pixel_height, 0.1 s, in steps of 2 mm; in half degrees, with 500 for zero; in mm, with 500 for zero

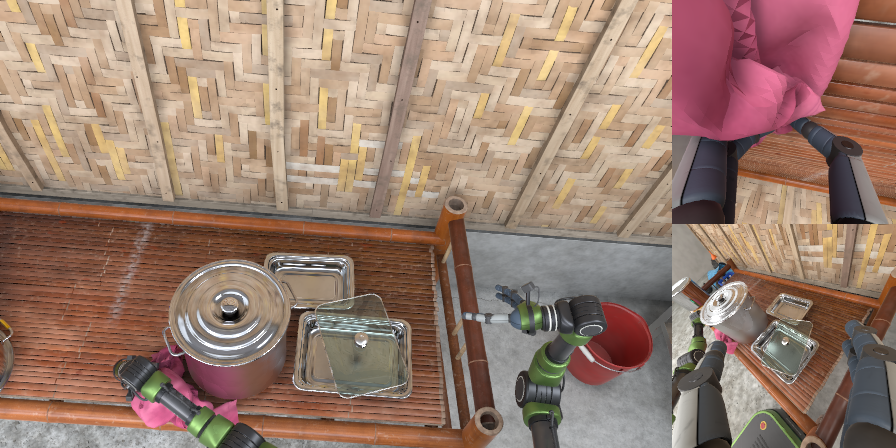R 467 1274 723, -66 52 54, 73 27 63, 126, tips 0 -75 146, 12 74 147, -12 74 147. L -449 1760 730, 14 89 43, -99 12 8, 18, tips 0 14 145, 12 -25 147, -12 -16 146. Camera 1783, 6 80 60, 100 -7 0

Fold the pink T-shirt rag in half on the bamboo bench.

R484303254 L146368009500500500493t500495500i500500501m500504500
